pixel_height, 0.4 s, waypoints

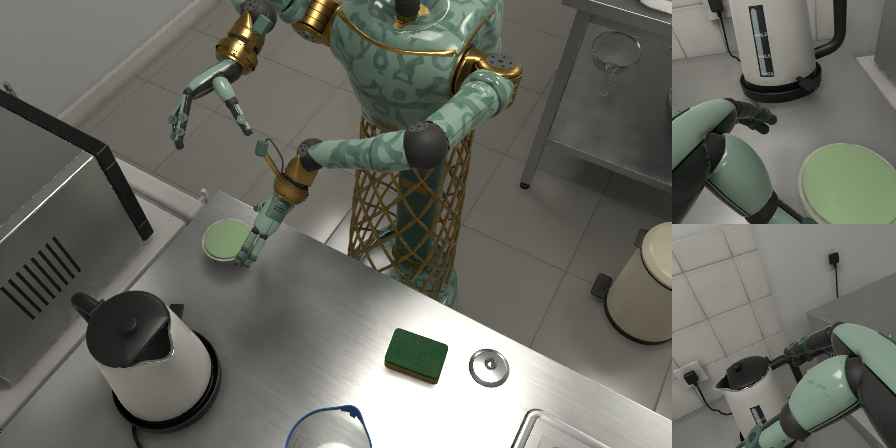R -208 637 600, 17 47 -87, -98 -3 -20, 81, tips 13 -10 103, 18 89 104, 3 90 105. L -205 920 611, -58 81 10, 18 1 98, 81, tips 13 21 97, 18 -99 98, 3 -100 99. Camera 988, -4 82 57, 100 5 0

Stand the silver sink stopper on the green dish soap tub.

R212134351500500500500 L290243091499478499493t500482507i500521507m500520506
